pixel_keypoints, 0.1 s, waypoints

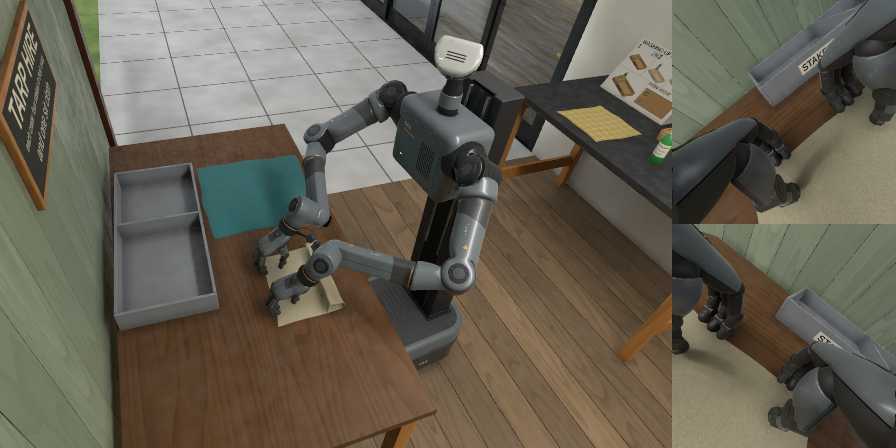R -199 136 1456, -5 76 65, -92 21 -32, 34, tips 17 21 124, 26 72 125, 6 72 124, -15 72 121. L -150 229 1363, -8 68 73, 97 -12 22, 34, tips 17 -21 124, 26 -72 124, 6 -72 124, -15 -72 121. Base. Camera 1129, 7 -72 -69

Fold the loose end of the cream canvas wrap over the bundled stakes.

R435523502443561501429567503t500501500i500500500m500501501r500499500 L449579503457614502441617503t500499500i500499500m500500501r500500500 B499500500
